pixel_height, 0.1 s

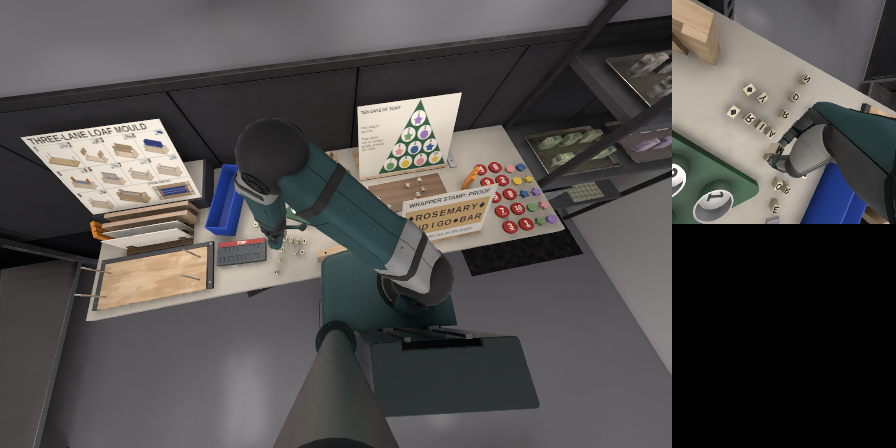R -205 815 297, 1 75 66, -38 61 -69, 6, tips 15 33 124, 15 61 126, 7 45 63. Base. Head -3 68. Camera 893, 0 93 37, 100 0 0

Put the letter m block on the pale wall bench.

R275235059501487499494t501510497i502489496m500499501 B500500500
